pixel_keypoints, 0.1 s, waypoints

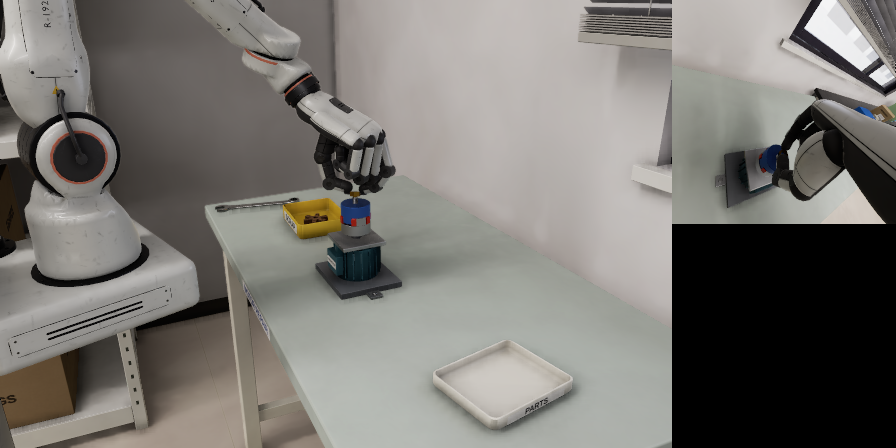R 35 -51 1066, 4 93 36, 95 8 -31, 2, tips 24 50 155, 26 82 157, 9 64 89, -14 61 79, -31 59 72. Camera 1314, -4 -93 -37

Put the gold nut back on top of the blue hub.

R516361502514459501523460502t501509496i502490495m500500500r500500500l501500500
